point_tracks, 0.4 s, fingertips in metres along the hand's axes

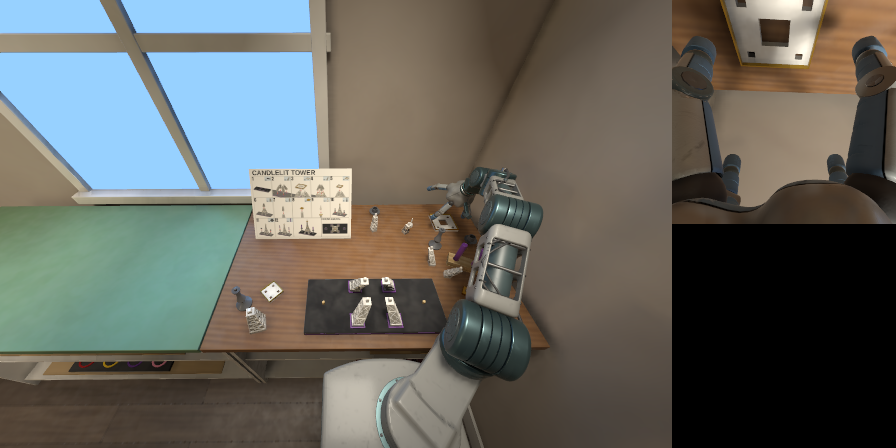R 492 -98 995, 0 20 98, -74 -66 13, 160, tips 0 -94 158, 94 0 158, 0 93 157, -93 0 157. Base. Head 0 45. Camera 753, 0 -71 -71
0: (460.6, 192.0, 0.877)
1: (462.2, 214.3, 0.983)
2: (429.6, 187.9, 1.007)
3 thumb: (0.000, -0.094, 0.158)
4 index: (0.094, 0.000, 0.158)
5 middle: (0.000, 0.093, 0.157)
6 ring: (-0.093, 0.000, 0.157)
base: (0.000, 0.000, 0.000)
head: (0.001, 0.788)

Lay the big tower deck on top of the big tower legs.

0: (458.8, 196.1, 0.915)
1: (459.5, 216.9, 1.023)
2: (429.9, 189.9, 1.043)
